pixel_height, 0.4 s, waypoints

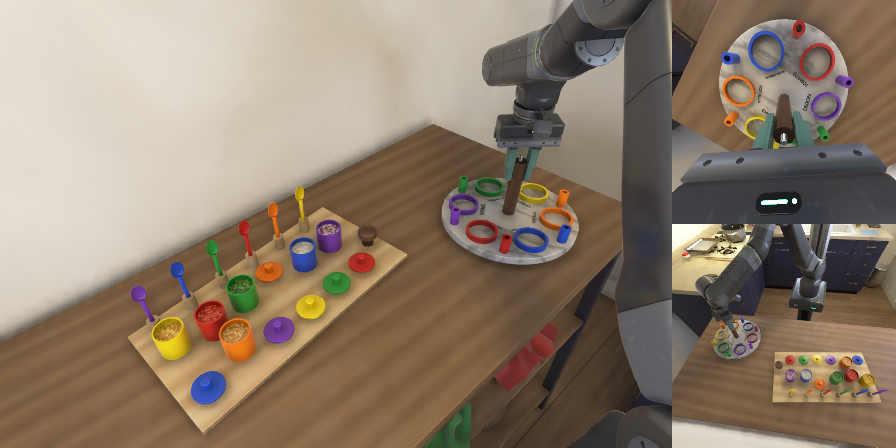R 335 506 737, 0 100 0, -100 0 8, 25. Base. Camera 631, -4 64 77, 100 7 0

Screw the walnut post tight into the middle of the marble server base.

R517172125500602500475 B500500500
